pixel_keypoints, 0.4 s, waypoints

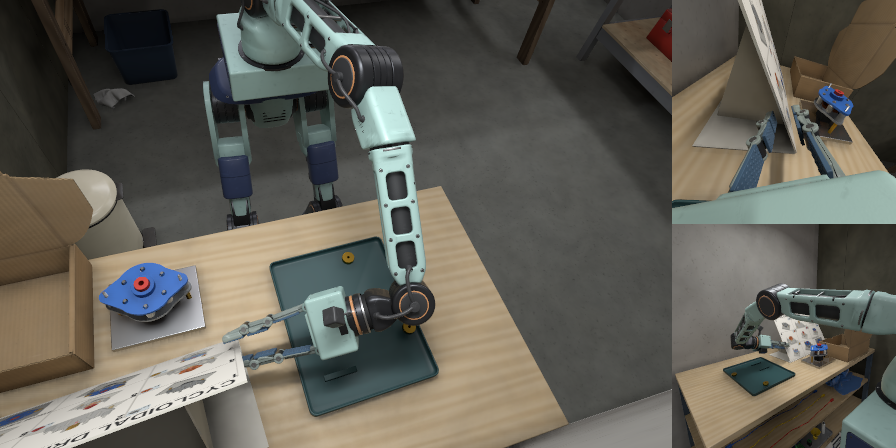R -151 197 710, -96 29 6, -29 -96 1, 30. Base. Camera 806, 8 -55 -83

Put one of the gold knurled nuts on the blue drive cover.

R494641508427693510419649510 B500500500
